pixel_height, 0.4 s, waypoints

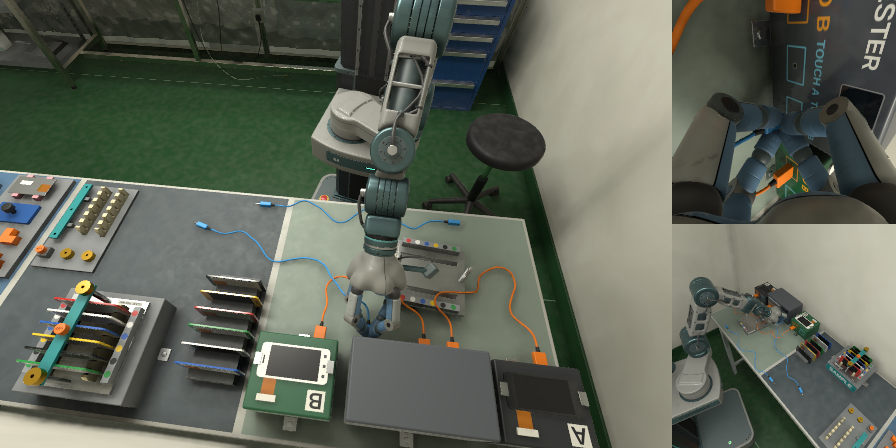R 63 633 165, -10 72 -69, -76 -50 -42, 5, tips 0 -16 154, 8 0 151, 0 8 151, -16 0 155. Base. Camera 689, 0 84 54, 100 0 0

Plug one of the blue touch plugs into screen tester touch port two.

R368332056500500500495t500531477i463500463m500463463r547500454 B500500500
